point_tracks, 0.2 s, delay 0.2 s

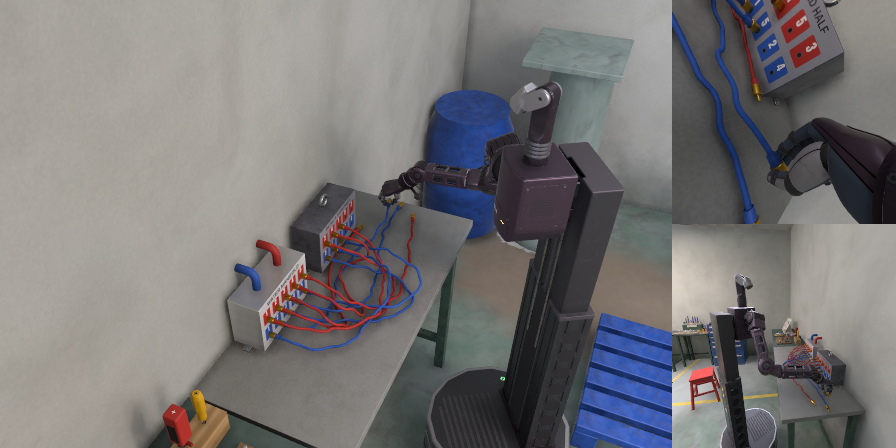R 199 -81 2429, -2 54 84, -100 -1 -2, 12, tips 14 26 104, 19 51 105, 5 51 105, -8 34 48, -18 35 43. Base. Camera 1508, -3 -78 -62
0: (391.0, 182.4, 2.328)
1: (392.2, 201.5, 2.429)
2: (383.6, 201.4, 2.428)
3: (0.014, 0.026, 0.104)
4: (0.019, 0.051, 0.105)
5: (0.005, 0.051, 0.105)
6: (-0.008, 0.034, 0.048)
7: (-0.018, 0.035, 0.043)
base: (0.000, 0.000, 0.000)

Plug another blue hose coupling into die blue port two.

0: (390.4, 187.1, 2.300)
1: (387.2, 206.2, 2.401)
2: (382.1, 207.2, 2.396)
3: (0.012, 0.040, 0.100)
4: (0.019, 0.044, 0.103)
5: (0.004, 0.042, 0.101)
6: (-0.009, 0.036, 0.047)
7: (-0.018, 0.035, 0.044)
